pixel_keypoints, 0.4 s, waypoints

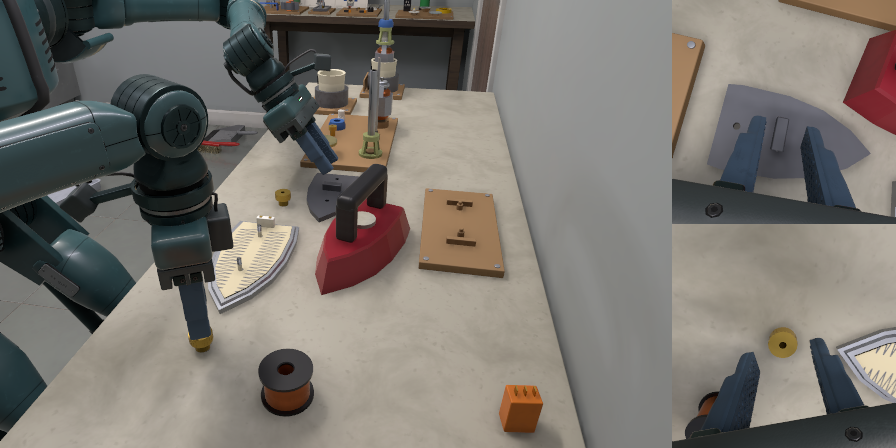R -144 90 528, 1 86 52, -29 -49 82, 42. L -15 -104 835, 57 76 32, -20 50 -84, 30. Base. Camera 401, 0 -86 -51

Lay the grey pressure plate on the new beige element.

R347520528366690527362632525 L452346520492443520497424519
